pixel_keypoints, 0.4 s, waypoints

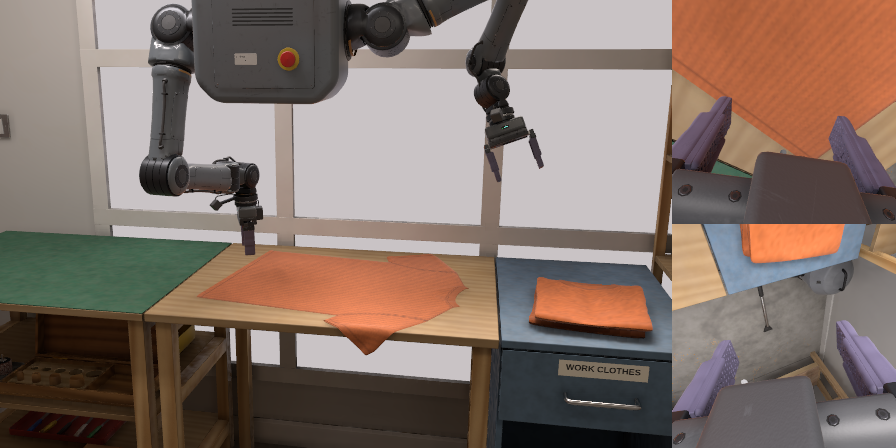R 448 -132 1749, 30 95 -11, 94 -31 -16, 94. L -253 63 2066, 3 97 25, 21 23 -95, 94. Base. Camera 1478, 0 -97 -24

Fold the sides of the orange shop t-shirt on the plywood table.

R665350500 L374484462367555462384539463
